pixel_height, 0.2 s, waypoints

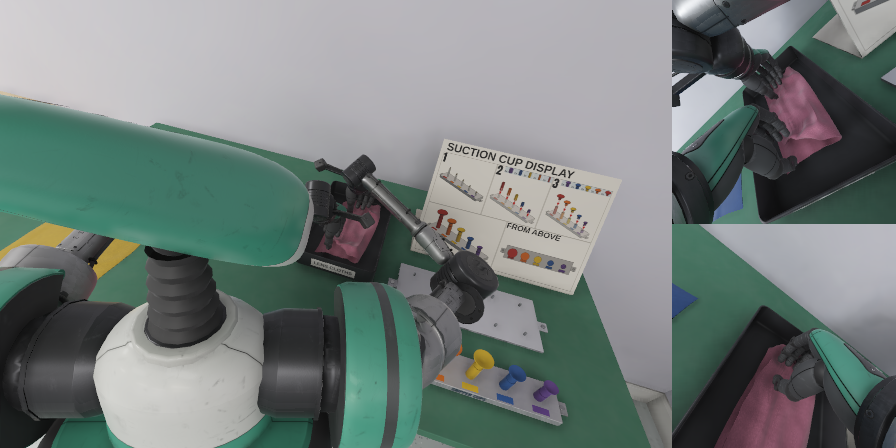R 118 599 745, -1 100 1, 33 0 94, 22, tips 16 30 123, 21 67 124, 4 68 125, -13 65 121, -28 67 110. L 57 576 587, 1 100 2, -34 2 -94, 33, tips 15 -23 125, 21 -71 125, 4 -71 125, -13 -72 122, -27 -73 109. Base. Camera 619, 8 67 74, 99 -11 0

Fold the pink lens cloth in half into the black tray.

R351207019500500500502t500497501i500500501m500500500r500499500l500499500 L329233058499501501501t500500500i500499500m500501500r500501500l500500500 B500500500
